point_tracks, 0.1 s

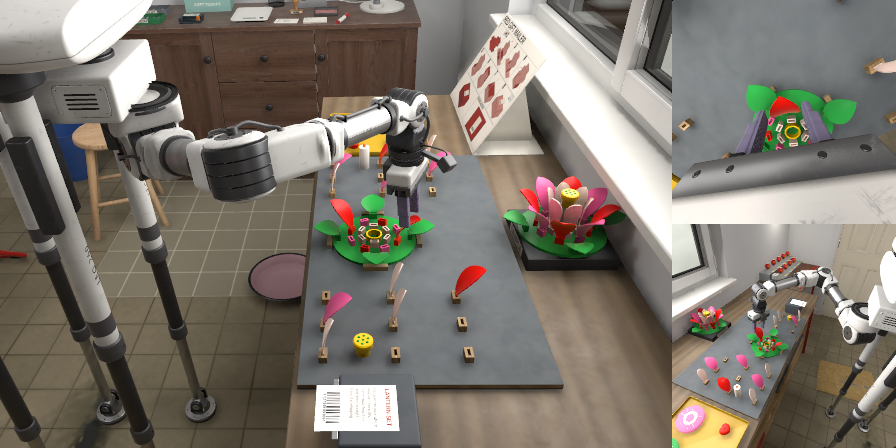R 146 -21 1125, 10 83 55, -41 54 -74, 48. Base. Camera 733, -3 -82 -57
0: (406.3, 159.1, 1.059)
1: (413.5, 204.0, 1.150)
2: (402.8, 221.8, 1.100)
base: (0.000, 0.000, 0.000)

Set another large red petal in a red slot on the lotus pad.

0: (410.2, 152.8, 1.043)
1: (416.4, 198.7, 1.135)
2: (406.4, 216.6, 1.084)
